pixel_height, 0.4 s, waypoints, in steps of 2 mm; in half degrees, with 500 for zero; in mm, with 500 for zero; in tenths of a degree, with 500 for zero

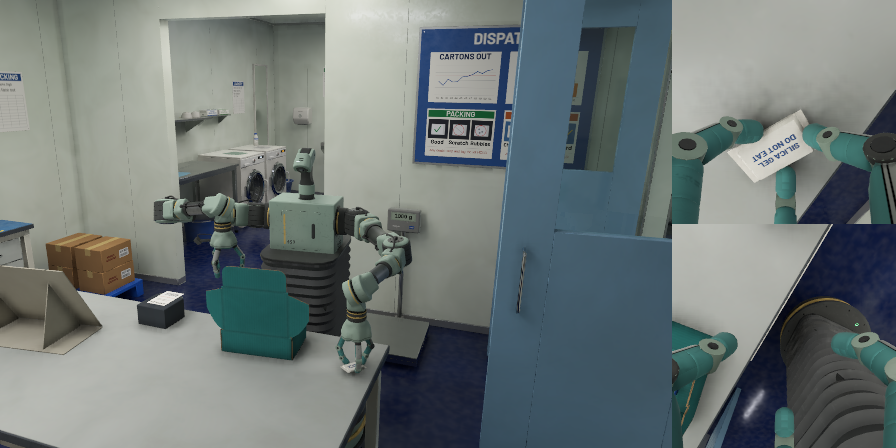R -395 639 1706, 0 100 0, 31 0 95, 86, tips 0 -51 146, 44 26 146, -44 26 146. L 71 801 1347, 1 100 0, 81 0 58, 40, tips 0 26 144, 26 -13 145, -26 -13 145. Base. Camera 1619, 0 26 97, 100 -1 0

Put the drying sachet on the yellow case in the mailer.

R224269490500500500501t500500500i500501500m500500500 L348336445500510500482t500494498i488505496m513505495 B500500500
